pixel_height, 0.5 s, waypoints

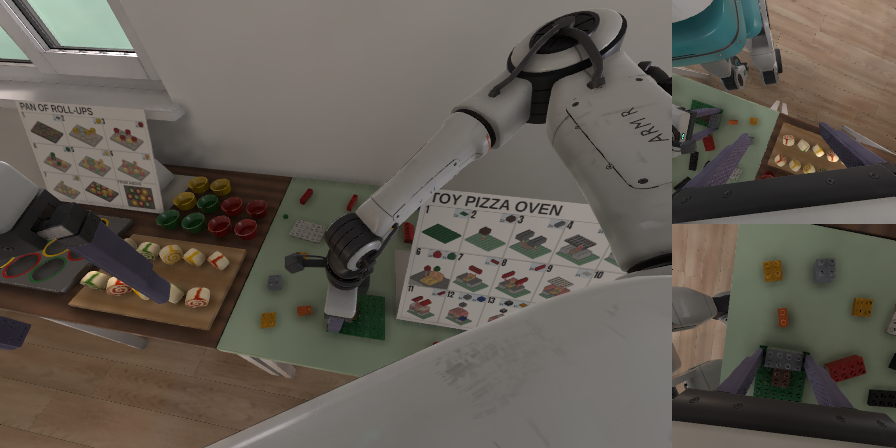R 1 508 182, -8 100 1, 13 0 99, 76. L -271 249 85, 0 100 0, -94 0 -34, 128. Base. Head -20 50. Camera 533, 0 77 64, 100 0 0

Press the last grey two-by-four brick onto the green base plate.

R339292053500500500500 L088310284 B500500500 E500500
